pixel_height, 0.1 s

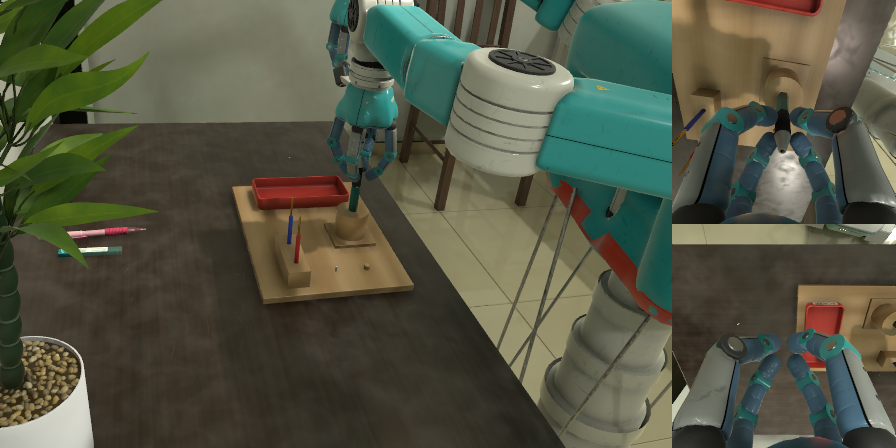R 58 314 995, 1 100 1, -49 1 -87, 13, tips 0 -13 123, 13 0 123, 0 13 123, -13 0 123. L 73 390 796, 0 100 0, 35 0 94, 19, tips 0 16 123, 17 0 123, 0 -16 123, -16 0 123. Base. Camera 516, 5 52 85, 99 -10 0

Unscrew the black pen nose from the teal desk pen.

R350071202500500500501t500500500i500500500m500500500r500500500 L358168126499556501501t500499500i500500499m500500500r500500500 B500500500
